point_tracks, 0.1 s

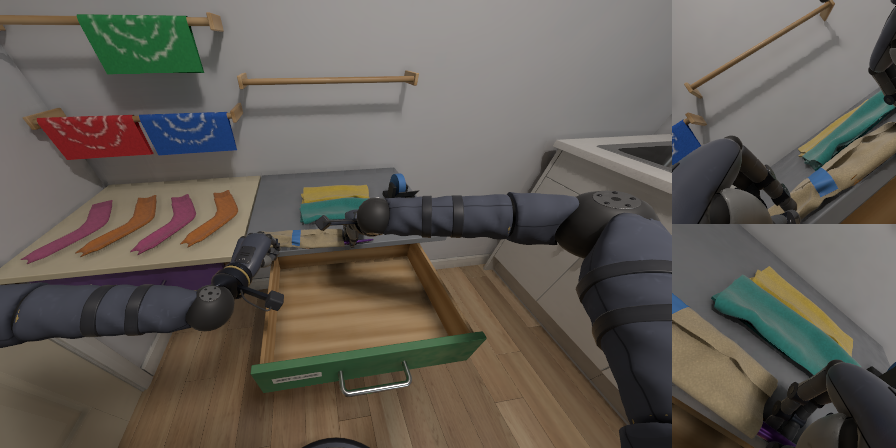R 45 48 644, -2 70 72, -12 -71 69, 6, tips 15 36 125, 24 57 126, 6 57 125, -10 40 60, -21 40 55. L -155 71 579, 15 17 97, -10 98 -15, 0, tips 15 -43 124, 17 -54 126, 6 -43 69, -10 -41 61, -21 -40 55. Base. Head 0 39. Camera 1256, 0 -78 -63
0: (353.8, 208.7, 0.558)
1: (351.3, 243.1, 0.635)
2: (349.8, 236.3, 0.653)
3: (0.015, 0.036, 0.125)
4: (0.024, 0.057, 0.126)
5: (0.006, 0.057, 0.125)
6: (-0.010, 0.040, 0.060)
7: (-0.021, 0.040, 0.055)
10: (250.9, 247.5, 0.462)
11: (274.5, 254.2, 0.577)
12: (275.6, 246.5, 0.580)
13: (0.015, -0.043, 0.124)
14: (0.017, -0.054, 0.126)
15: (0.006, -0.043, 0.069)
16: (-0.010, -0.041, 0.061)
17: (-0.021, -0.040, 0.055)
base: (0.000, 0.000, 0.000)
head: (-0.001, 0.681)

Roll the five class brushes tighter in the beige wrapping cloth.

0: (354.6, 208.7, 0.558)
1: (351.8, 242.3, 0.637)
2: (350.6, 237.0, 0.651)
3: (0.016, 0.049, 0.121)
4: (0.023, 0.051, 0.124)
5: (0.006, 0.051, 0.123)
6: (-0.010, 0.041, 0.057)
7: (-0.021, 0.040, 0.053)
10: (250.7, 247.4, 0.462)
11: (274.4, 254.2, 0.577)
12: (275.5, 246.4, 0.580)
13: (0.015, -0.046, 0.122)
14: (0.017, -0.051, 0.125)
17: (-0.021, -0.040, 0.056)
